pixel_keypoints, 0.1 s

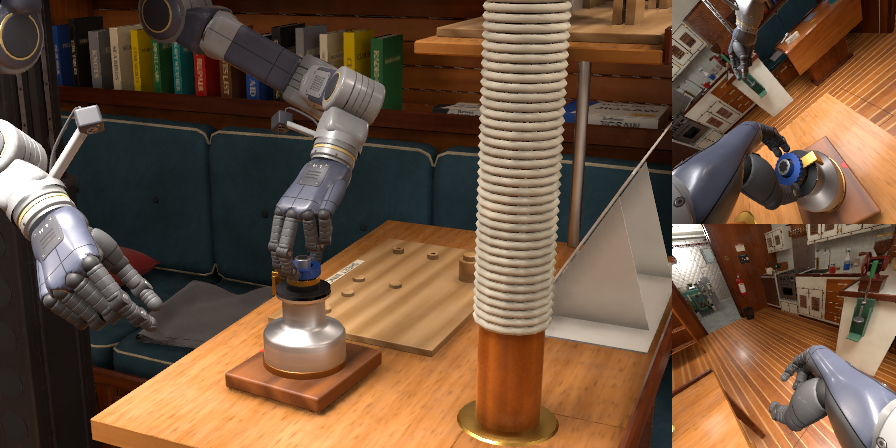R -190 87 942, 71 65 25, 6 30 -95, 20, tips 15 23 124, 15 71 125, 6 43 74, -10 41 66, -21 39 59. L -46 52 1241, 1 96 29, 51 -25 82, 46, tips 14 -15 124, 24 -76 125, 6 -77 125, -10 -42 56, -22 -41 51. Base. Camera 1440, -1 -96 -29

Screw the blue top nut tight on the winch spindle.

R219512500315617498310638502t500500500i500500500m500500501r500500500l500500500 L463426499476545503454570496t500500500i500499500m500500500r500501504l500503504 B500500500
